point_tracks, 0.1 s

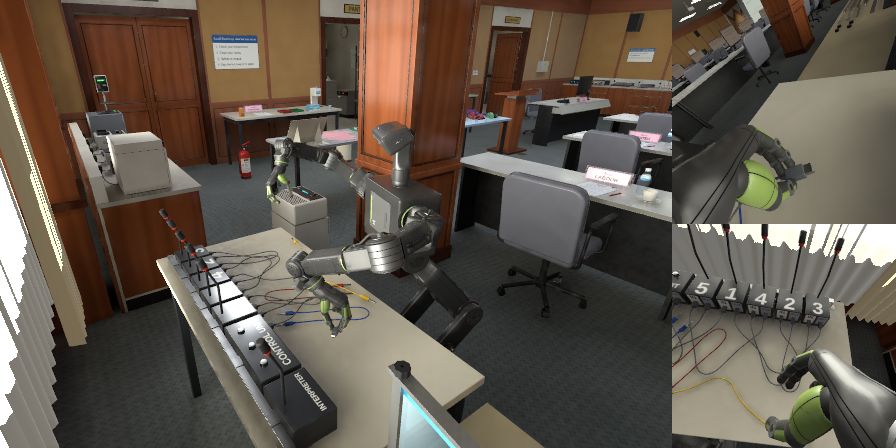R -220 -112 1650, 45 88 15, -87 47 -14, 44, tips 15 17 124, 24 76 125, 7 77 125, -10 41 66, -21 39 60. L 0 312 1184, 5 97 24, -99 1 15, 9, tips 15 -35 124, 24 -60 126, 6 -58 125, -10 -43 56, -22 -42 51. Base. Camera 1642, 0 -91 -40
0: (269.7, 171.3, 1.633)
1: (289.8, 193.3, 1.655)
2: (276.3, 200.2, 1.646)
3: (0.015, 0.017, 0.124)
4: (0.024, 0.076, 0.125)
5: (0.007, 0.077, 0.125)
6: (-0.010, 0.041, 0.066)
7: (-0.021, 0.039, 0.060)
10: (333.2, 288.8, 1.155)
11: (330.4, 325.3, 1.186)
12: (339.8, 325.6, 1.182)
13: (0.015, -0.035, 0.124)
14: (0.024, -0.060, 0.126)
15: (0.006, -0.058, 0.125)
16: (-0.010, -0.043, 0.056)
17: (-0.022, -0.042, 0.051)
base: (0.000, 0.000, 0.000)

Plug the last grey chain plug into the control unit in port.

0: (269.8, 171.2, 1.633)
1: (289.9, 193.2, 1.655)
2: (276.3, 200.2, 1.646)
5: (0.006, 0.077, 0.125)
10: (322.5, 283.8, 1.184)
11: (320.4, 319.2, 1.216)
12: (326.1, 320.4, 1.208)
13: (0.017, -0.052, 0.119)
14: (0.022, -0.052, 0.123)
15: (0.006, -0.052, 0.122)
16: (-0.010, -0.042, 0.056)
17: (-0.021, -0.041, 0.052)
